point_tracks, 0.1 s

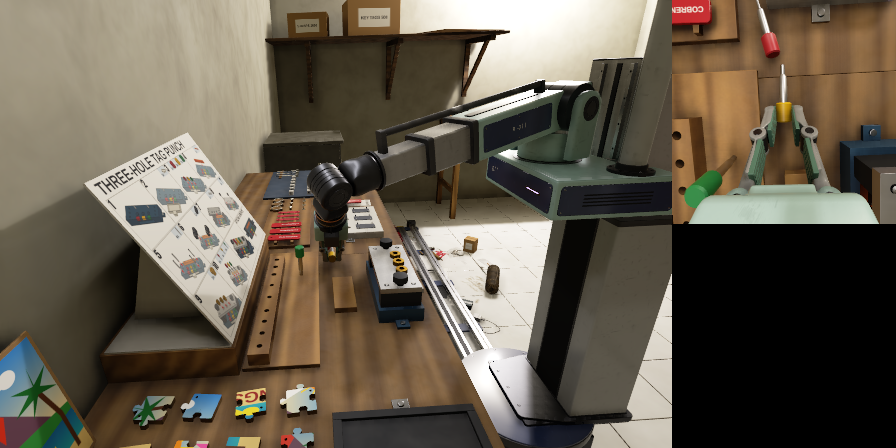R -10 72 923, 1 63 77, 100 -5 2, 19. Base. Camera 443, -3 -93 -37
0: (329.8, 221.1, 0.830)
1: (322.9, 253.4, 0.923)
2: (339.1, 252.6, 0.924)
base: (0.000, 0.000, 0.000)

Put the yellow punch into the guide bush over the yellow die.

0: (334.1, 192.7, 0.822)
1: (328.5, 236.2, 0.895)
2: (341.1, 235.6, 0.896)
